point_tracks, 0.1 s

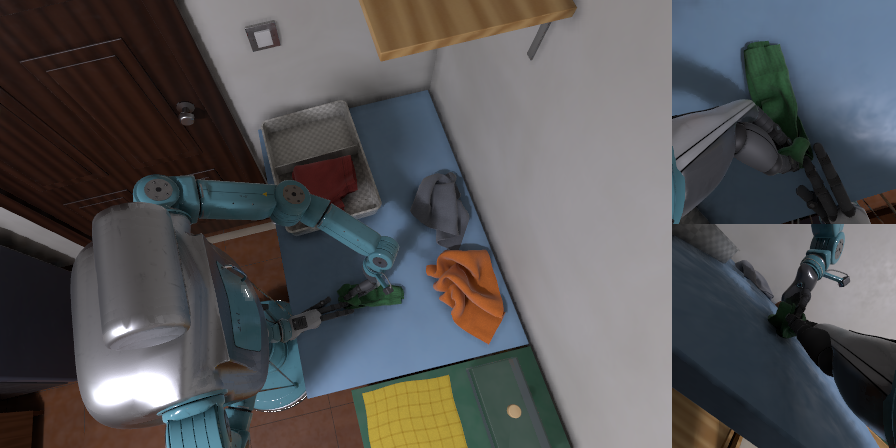R -38 295 1249, 47 21 85, 84 -40 -37, 30, tips 56 104 74, 29 145 95, 4 153 102. L 50 219 1212, -69 64 33, -48 -6 -87, 0, tips 10 -25 126, 20 -38 121, 5 -43 122. Base. Camera 2044, -7 -37 -93
0: (301.6, 317.7, 1.146)
1: (316.1, 320.7, 1.258)
2: (329.5, 315.6, 1.239)
3: (0.056, 0.104, 0.074)
4: (0.029, 0.145, 0.095)
5: (0.004, 0.153, 0.102)
10: (380.8, 271.8, 1.172)
11: (350.2, 296.1, 1.203)
12: (353.2, 295.4, 1.221)
13: (0.010, -0.025, 0.126)
14: (0.020, -0.038, 0.121)
15: (0.005, -0.043, 0.122)
base: (0.000, 0.000, 0.000)

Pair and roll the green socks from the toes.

0: (297.2, 316.2, 1.140)
1: (312.2, 319.3, 1.252)
2: (325.3, 313.4, 1.235)
4: (0.028, 0.144, 0.097)
10: (380.9, 271.7, 1.172)
11: (350.3, 296.0, 1.203)
12: (353.2, 295.4, 1.220)
13: (0.015, -0.048, 0.121)
14: (0.018, -0.030, 0.116)
15: (0.005, -0.040, 0.121)
